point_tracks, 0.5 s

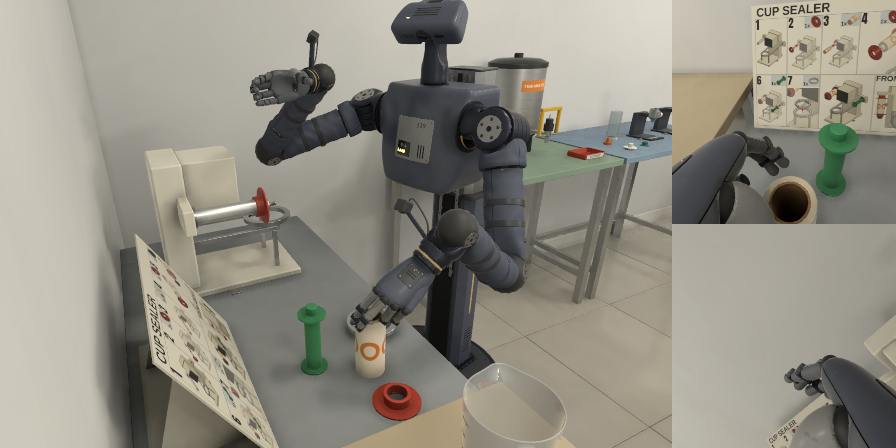R -118 -310 999, 12 40 -91, -99 9 -10, 96, tips 15 -12 123, 21 106 124, 4 106 125, -13 107 122, -28 104 102. L 68 166 860, -38 68 63, 61 -33 72, 72, tips 15 -3 124, 23 -90 125, 6 -90 125, -10 -40 66, -21 -39 59. Base. Camera 634, -2 -92 -40
0: (280.7, 76.5, 1.108)
1: (307.9, 80.7, 1.005)
2: (255.0, 83.8, 0.994)
3: (0.015, -0.012, 0.123)
4: (0.021, 0.106, 0.124)
5: (0.004, 0.106, 0.125)
6: (-0.013, 0.107, 0.122)
7: (-0.028, 0.104, 0.102)
10: (400.6, 272.0, 0.783)
11: (384.0, 299.5, 0.893)
12: (356.7, 322.4, 0.826)
13: (0.015, -0.003, 0.124)
14: (0.023, -0.090, 0.125)
15: (0.006, -0.090, 0.125)
16: (-0.010, -0.040, 0.066)
17: (-0.021, -0.039, 0.059)
base: (0.000, 0.000, 0.000)

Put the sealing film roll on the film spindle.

0: (280.7, 76.5, 1.108)
1: (307.8, 80.7, 1.005)
2: (254.9, 83.8, 0.994)
10: (400.0, 285.1, 0.795)
11: (383.6, 310.8, 0.904)
12: (356.8, 334.2, 0.838)
14: (0.023, -0.090, 0.126)
17: (-0.021, -0.038, 0.059)
